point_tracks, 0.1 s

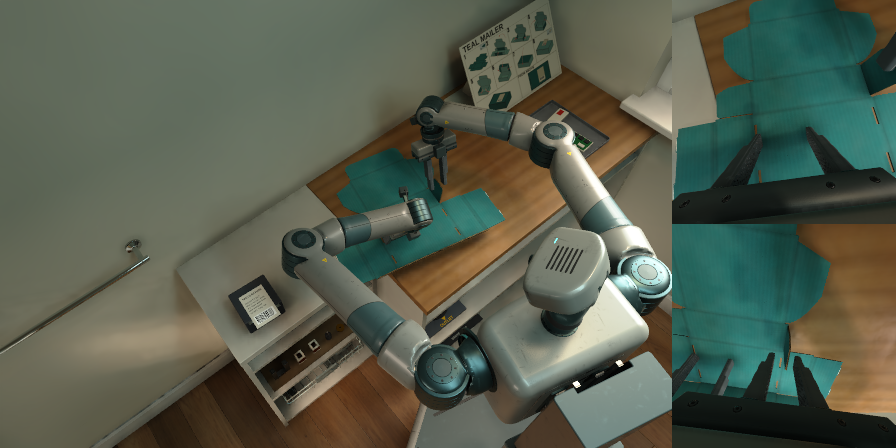R 320 -130 1697, 19 74 65, 91 -38 16, 34. L 199 33 1679, -7 23 97, 91 -38 15, 80. Base. Camera 1455, -9 -54 -84
0: (433.4, 150.4, 1.620)
1: (428.6, 184.9, 1.693)
2: (443.8, 178.6, 1.702)
10: (406.0, 224.8, 1.562)
11: (412.9, 227.6, 1.686)
12: (384.2, 239.8, 1.671)
base: (0.000, 0.000, 0.000)

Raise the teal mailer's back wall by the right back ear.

0: (429.7, 156.6, 1.664)
1: (428.1, 192.5, 1.723)
2: (443.0, 186.2, 1.731)
10: (405.5, 228.4, 1.575)
11: (413.0, 231.7, 1.699)
12: (384.3, 243.7, 1.684)
